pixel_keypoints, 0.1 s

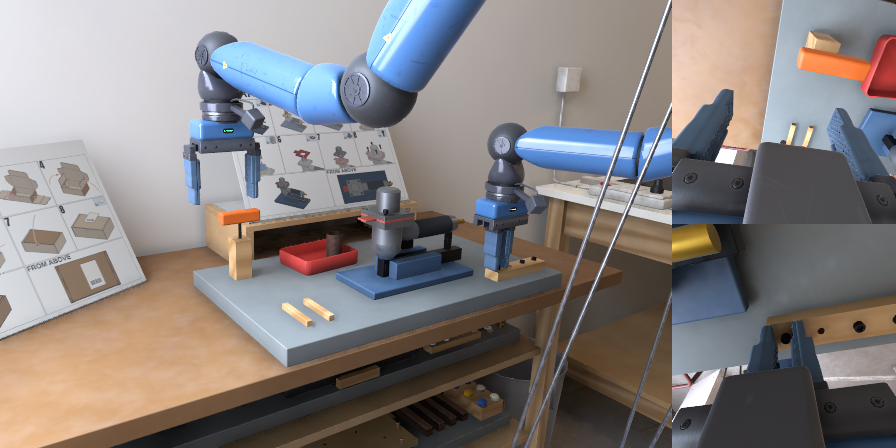R 305 71 1109, -2 96 27, 83 -13 54, 17. L -189 -52 989, -2 96 27, 83 -13 54, 94. Base. Camera 419, 2 -96 -27

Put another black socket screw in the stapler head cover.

R665463500655556504662553496 L386346500 B500500500
